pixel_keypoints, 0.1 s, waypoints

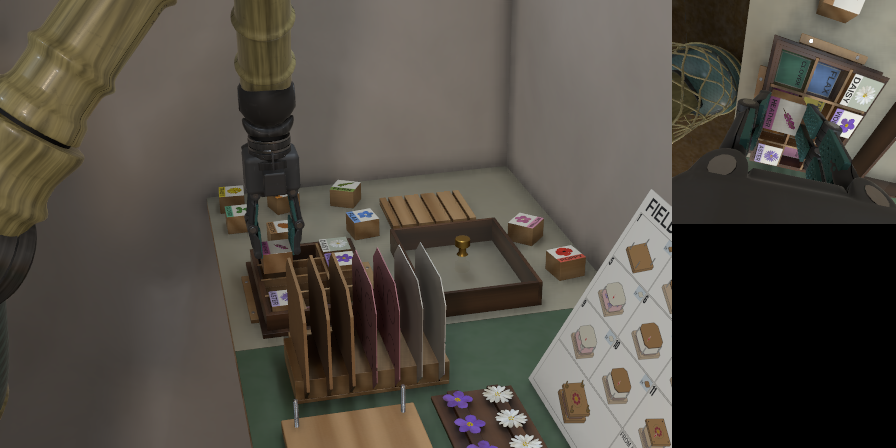R -94 24 1676, 3 90 43, 98 -10 15, 45. Base. Camera 832, -4 -90 -43

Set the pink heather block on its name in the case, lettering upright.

R433422502420531503455526502 B500500500
